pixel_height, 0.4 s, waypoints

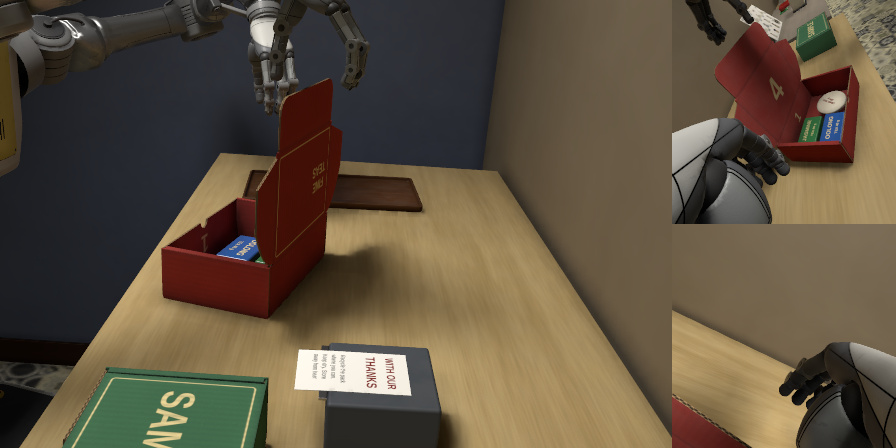R -19 149 971, 1 100 -1, 96 -1 -29, 85, tips 10 0 134, 25 101 136, 6 101 136, -11 102 131. L -113 259 1321, 0 100 0, -39 0 92, 75, tips 11 -6 134, 25 -97 136, 6 -96 135, -11 -98 131. Base. Camera 473, 2 35 94, 100 -6 0

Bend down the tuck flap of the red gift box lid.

R311131244500500500500t500501500i500500500m500500500r500500500 L265100214500500500501t500500500i500500500m500500500r500499500 B500500500
